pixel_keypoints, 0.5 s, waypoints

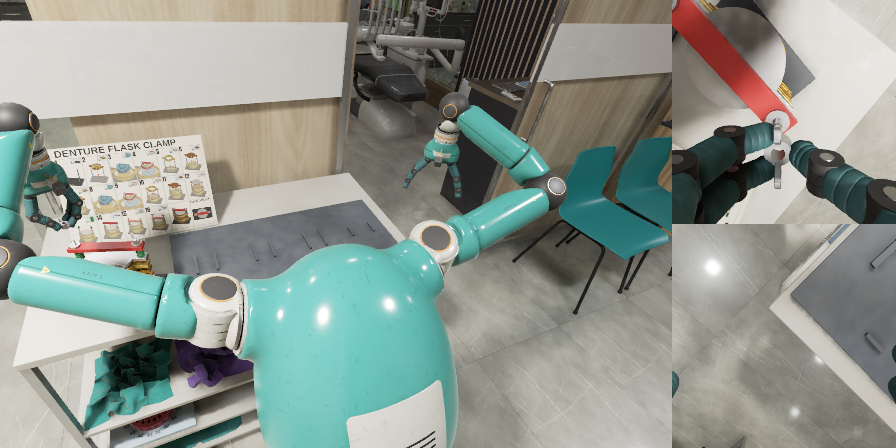R 276 -106 1068, -7 79 61, -95 -25 20, 126, tips 0 -75 146, 12 74 147, -12 74 147. L -618 -5 837, -7 79 61, -57 47 -67, 6, tips 0 11 146, 12 -13 147, -12 -11 146. Base. Camera 810, 8 -79 -61

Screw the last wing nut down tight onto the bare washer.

R605387500 L205427507222498509231493504t500491496i500508497m500506498 B500500500
